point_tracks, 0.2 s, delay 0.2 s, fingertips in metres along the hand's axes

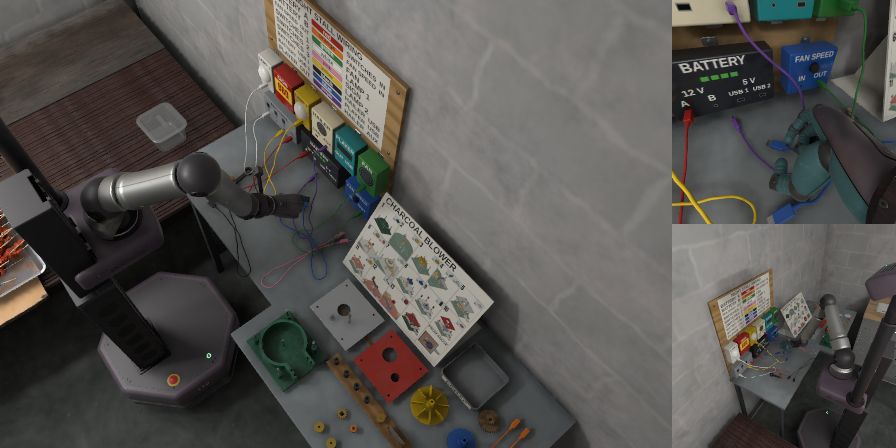R -137 -79 1865, 4 -8 100, 100 3 -4, 12, tips 17 27 106, 18 65 107, 6 44 73, -10 40 65, -21 39 59. Base. Camera 1634, 1 -50 -87
0: (287.7, 199.7, 1.745)
1: (287.2, 198.2, 1.865)
2: (297.3, 198.5, 1.864)
3 thumb: (0.017, 0.027, 0.106)
4 index: (0.018, 0.065, 0.107)
5 middle: (0.006, 0.044, 0.073)
6 ring: (-0.010, 0.040, 0.065)
7 little: (-0.021, 0.039, 0.059)
base: (0.000, 0.000, 0.000)

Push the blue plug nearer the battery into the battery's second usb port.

0: (290.3, 201.2, 1.757)
1: (290.1, 199.9, 1.878)
2: (300.3, 200.1, 1.876)
3 thumb: (0.017, 0.026, 0.106)
4 index: (0.017, 0.067, 0.108)
5 middle: (0.006, 0.044, 0.074)
6 ring: (-0.010, 0.040, 0.066)
7 little: (-0.021, 0.039, 0.060)
